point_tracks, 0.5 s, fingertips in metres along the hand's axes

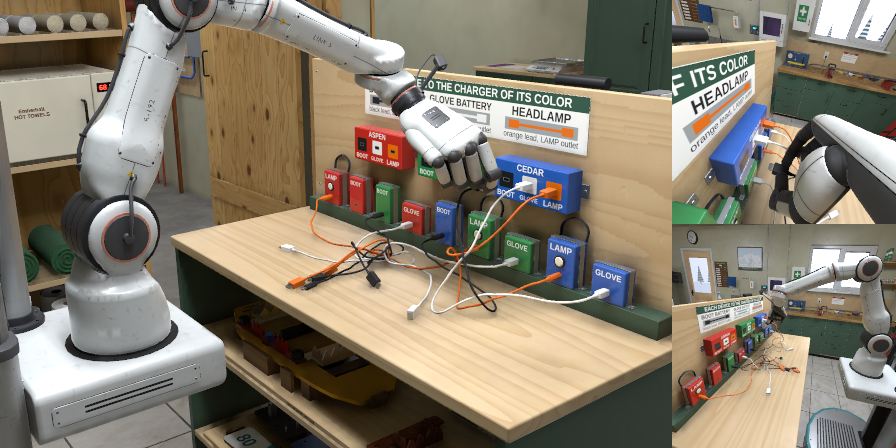R 258 -59 1430, 39 80 46, 48 25 -84, 4, tips 26 49 154, 26 82 156, 9 65 87, -14 62 78, -32 60 70. Base. Camera 570, -2 -95 -30
0: (456.0, 134.0, 1.376)
1: (473.1, 188.9, 1.440)
2: (481.3, 191.6, 1.421)
3 thumb: (0.026, 0.049, 0.154)
4 index: (0.026, 0.082, 0.156)
5 middle: (0.009, 0.065, 0.087)
6 ring: (-0.014, 0.062, 0.078)
7 little: (-0.032, 0.060, 0.070)
base: (0.000, 0.000, 0.000)

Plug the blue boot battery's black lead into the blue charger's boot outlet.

0: (457.1, 133.7, 1.375)
1: (474.8, 188.9, 1.438)
2: (481.8, 191.2, 1.421)
3 thumb: (0.027, 0.058, 0.150)
4 index: (0.027, 0.072, 0.152)
5 middle: (0.009, 0.064, 0.088)
6 ring: (-0.014, 0.062, 0.079)
7 little: (-0.031, 0.060, 0.071)
